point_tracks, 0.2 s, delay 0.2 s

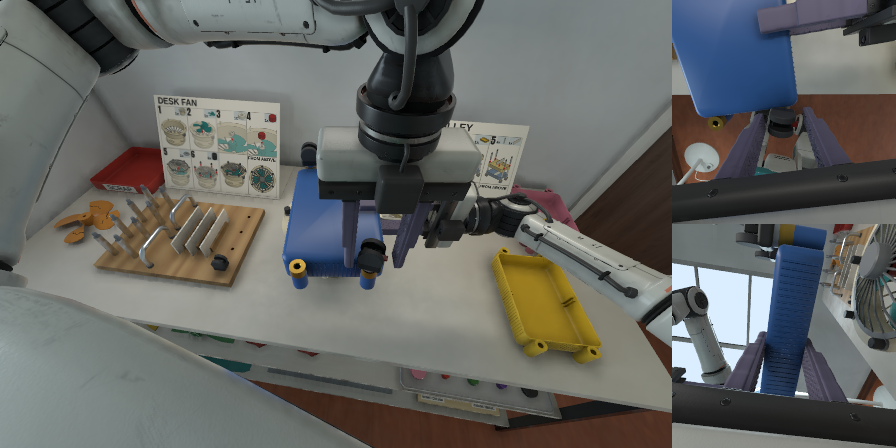R 50 -15 449, -100 0 0, -1 67 74, 44. L 49 41 333, 0 67 75, 100 1 -1, 52. Base. Head 23 48. Camera 599, 0 -67 -74
0: (432.0, 214.8, 0.450)
1: (365.3, 201.0, 0.425)
2: (362.0, 226.6, 0.473)
10: (387.2, 181.8, 0.243)
11: (400.5, 254.8, 0.332)
12: (345.1, 254.1, 0.333)
base: (0.000, 0.000, 0.000)
head: (0.401, 0.837)

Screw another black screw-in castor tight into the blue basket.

0: (441.9, 220.5, 0.440)
1: (373.8, 202.7, 0.427)
2: (369.9, 224.6, 0.468)
10: (386.6, 182.0, 0.243)
11: (386.9, 237.8, 0.351)
12: (357.0, 274.0, 0.314)
